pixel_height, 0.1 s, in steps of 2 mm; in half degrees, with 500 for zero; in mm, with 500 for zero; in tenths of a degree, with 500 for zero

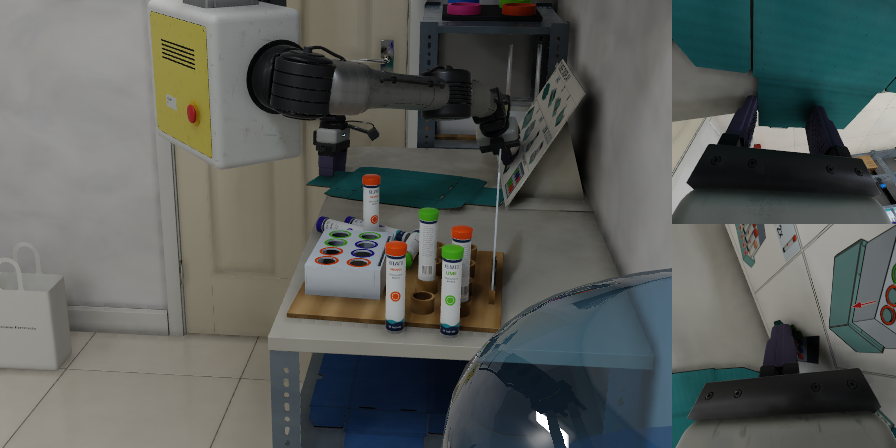R 412 611 2191, 38 82 43, 92 -27 -29, 0. L -12 652 2226, -4 99 -10, -38 -10 -92, 61. Base. Camera 1528, 0 34 94, 100 0 0

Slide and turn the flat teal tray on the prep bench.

R510158456499501498503 L331171435497500502499 B500500500
